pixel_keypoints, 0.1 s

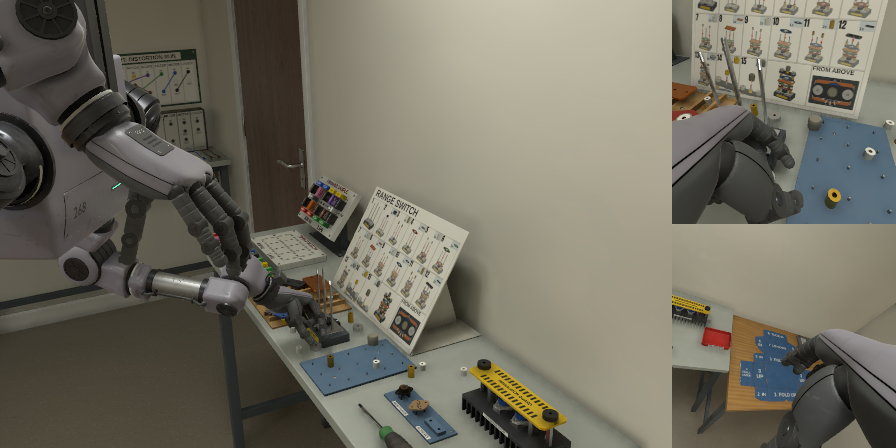R -153 30 645, 4 94 33, 99 0 -12, 96, tips 15 -12 123, 26 105 124, 5 106 125, -16 106 122, -40 102 103. L -45 245 1415, 46 89 -5, -51 22 -83, 13, tips 15 -27 124, 22 -66 126, 5 -44 74, -11 -40 66, -27 -38 59. Base. Camera 752, -4 -94 -33

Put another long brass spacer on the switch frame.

R333367500293543500404543500 L458600486477679481488670484t500500500i500501499m500500500r500500500l500500500
